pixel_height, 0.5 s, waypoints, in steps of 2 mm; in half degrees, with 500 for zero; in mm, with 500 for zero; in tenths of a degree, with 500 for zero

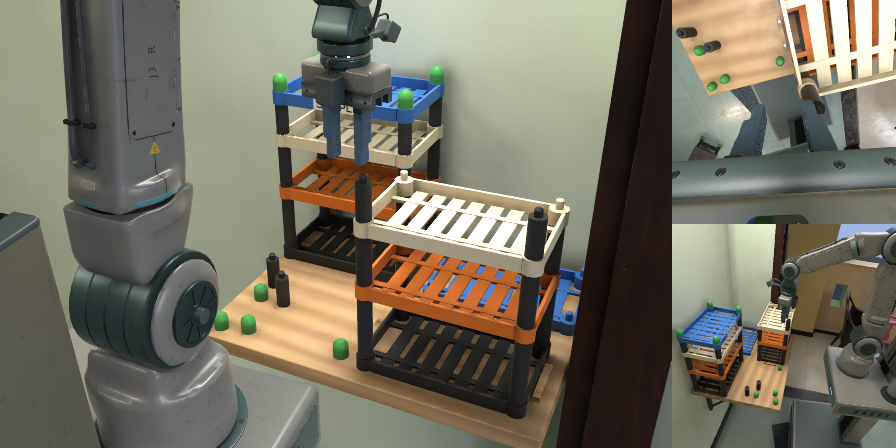R 5 375 899, 0 100 0, 80 0 -60, 35. Base. Camera 1473, -1 47 88, 100 3 0

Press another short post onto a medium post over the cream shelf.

R295190491500500500500 B500500500
